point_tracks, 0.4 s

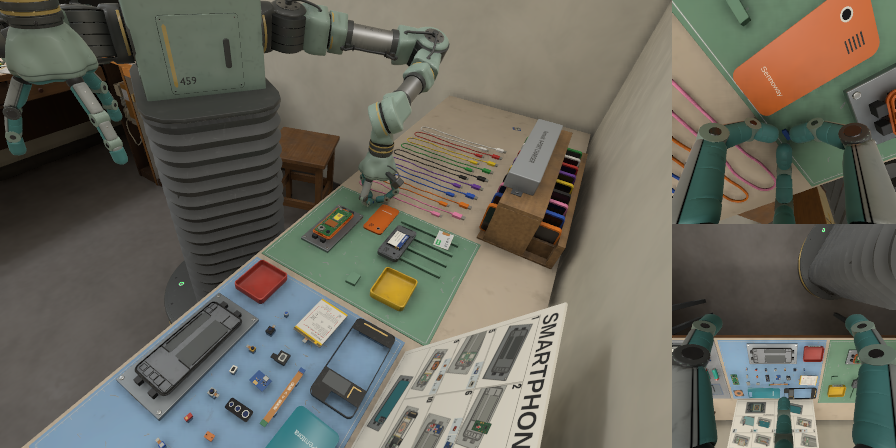R -368 -129 529, -6 76 65, 89 -25 38, 142, tips 0 -82 147, 71 41 147, -71 41 147. L 98 -62 975, -7 76 65, -56 51 -65, 15, tips 0 16 133, 14 -8 133, -13 -7 133. Base. Camera 584, 6 -76 -65
0: (47.0, 47.6, 0.451)
1: (16.7, 144.6, 0.499)
2: (144.6, 127.1, 0.559)
3: (0.000, -0.082, 0.147)
4: (0.071, 0.041, 0.147)
5: (-0.071, 0.041, 0.147)
10: (377.6, 161.4, 0.898)
11: (368.0, 203.0, 0.964)
12: (374.4, 197.0, 0.987)
13: (0.000, 0.016, 0.133)
14: (0.014, -0.008, 0.133)
15: (-0.013, -0.007, 0.133)
base: (0.000, 0.000, 0.000)

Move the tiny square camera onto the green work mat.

0: (46.8, 47.6, 0.451)
1: (16.6, 144.7, 0.499)
2: (144.5, 127.2, 0.559)
10: (377.7, 153.3, 0.876)
11: (367.8, 196.3, 0.943)
12: (374.3, 190.5, 0.965)
13: (0.000, 0.015, 0.133)
14: (0.013, -0.008, 0.133)
